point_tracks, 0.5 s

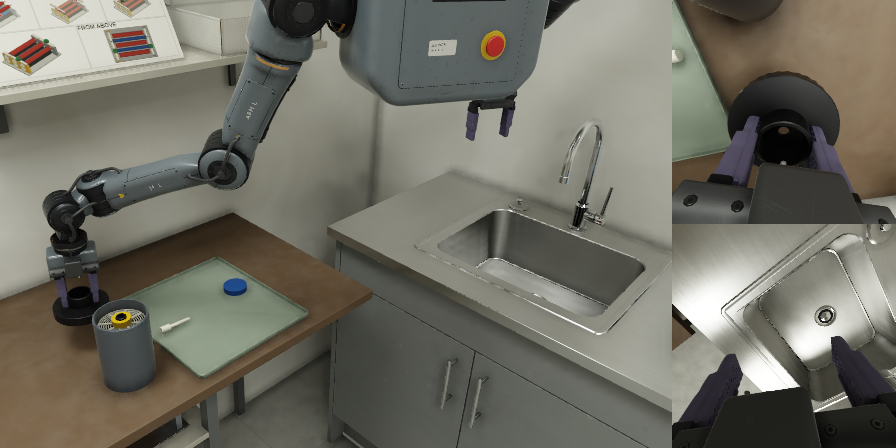R 399 -239 1572, -4 88 47, 93 -14 34, 94. L -553 158 1291, -4 88 47, -92 15 -36, 50. Base. Camera 888, 4 -88 -47
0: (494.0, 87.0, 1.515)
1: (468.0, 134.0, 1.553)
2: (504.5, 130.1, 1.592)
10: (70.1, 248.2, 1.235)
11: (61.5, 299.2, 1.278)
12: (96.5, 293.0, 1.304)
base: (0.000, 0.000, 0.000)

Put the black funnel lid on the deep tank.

0: (494.2, 87.0, 1.515)
1: (468.1, 134.0, 1.553)
2: (504.6, 130.1, 1.592)
10: (77.8, 211.2, 1.146)
11: (75.0, 270.6, 1.181)
12: (99.7, 257.8, 1.225)
